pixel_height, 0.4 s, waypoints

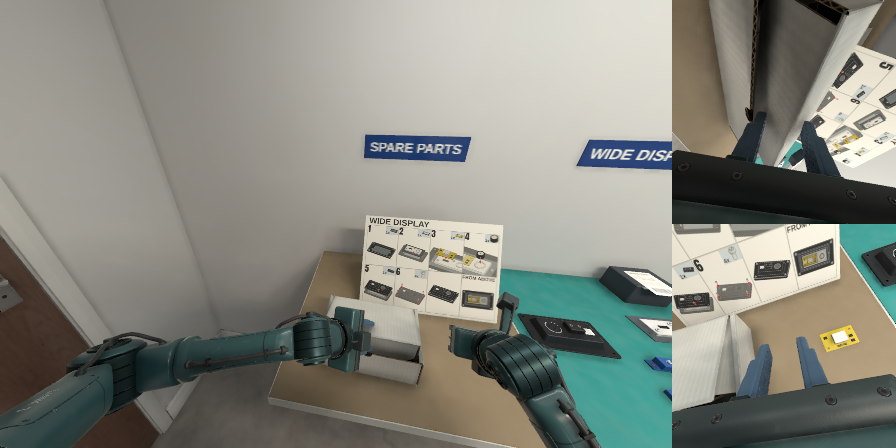R 285 454 323, 20 70 69, 96 0 -28, 30. L 74 486 352, 54 66 52, 15 -68 72, 42. Base. Camera 606, 0 47 88, 100 0 0

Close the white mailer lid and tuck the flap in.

R466337151500500500500 L367334127498500501534
